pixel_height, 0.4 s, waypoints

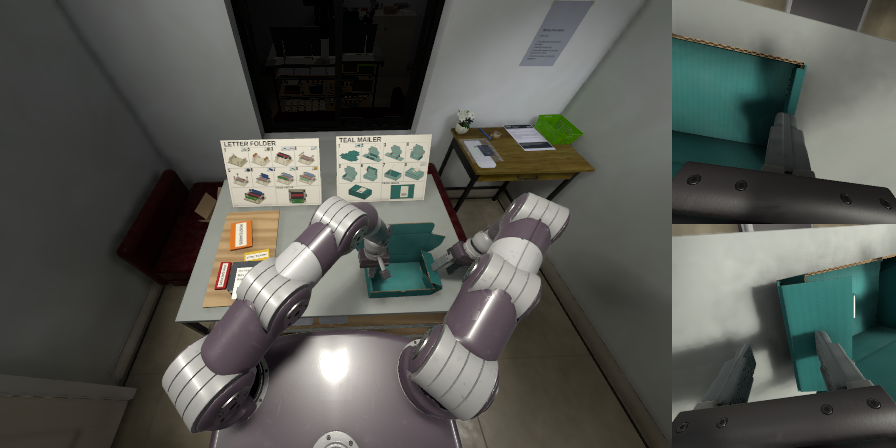R 385 793 403, -45 89 -6, -89 -45 -5, 67. L 124 793 386, 2 100 -9, -100 1 -7, 0. Base. Camera 871, 0 79 61, 100 0 0

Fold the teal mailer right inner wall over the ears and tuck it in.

R428269071490500494489 L370273070499500500501 B500500500
